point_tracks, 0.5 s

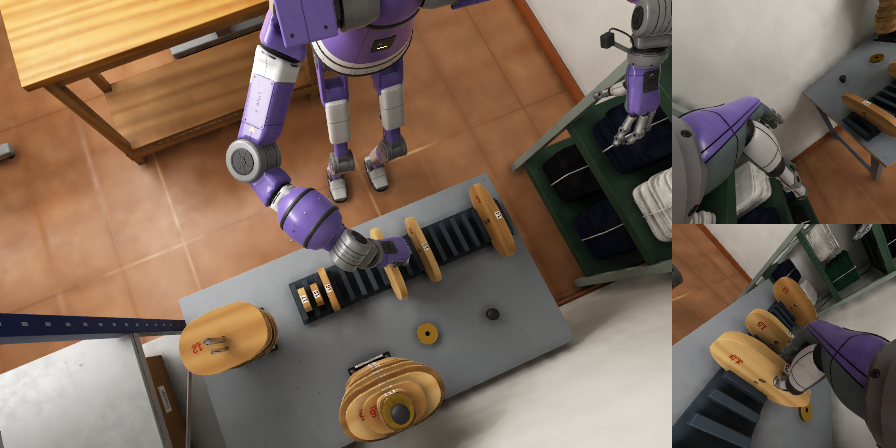R 140 93 1080, 10 46 88, 92 -38 9, 13, tips 15 32 124, 23 60 125, 6 60 125, -10 40 65. L 611 -237 945, 0 23 97, -28 -93 23, 96, tips 15 12 123, 21 -106 124, 4 -106 125, -13 -107 122. Base. Camera 1187, 0 -23 -97
0: (390.4, 239.5, 0.975)
1: (384.0, 262.0, 1.079)
2: (395.8, 257.0, 1.082)
3: (0.015, 0.032, 0.124)
4: (0.023, 0.060, 0.125)
5: (0.006, 0.060, 0.125)
6: (-0.010, 0.040, 0.065)
10: (646.8, 87.5, 0.828)
11: (597.5, 94.4, 0.958)
12: (619.5, 140.0, 0.932)
13: (0.015, 0.012, 0.123)
14: (0.021, -0.106, 0.124)
15: (0.004, -0.106, 0.125)
16: (-0.013, -0.107, 0.122)
base: (0.000, 0.000, 0.000)

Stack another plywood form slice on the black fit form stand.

0: (392.3, 237.0, 0.945)
1: (387.9, 259.3, 1.050)
2: (395.2, 256.2, 1.052)
3: (0.018, 0.057, 0.115)
4: (0.021, 0.048, 0.121)
5: (0.005, 0.049, 0.120)
6: (-0.010, 0.041, 0.059)
10: (646.8, 87.5, 0.828)
11: (597.5, 94.4, 0.958)
12: (619.5, 139.9, 0.932)
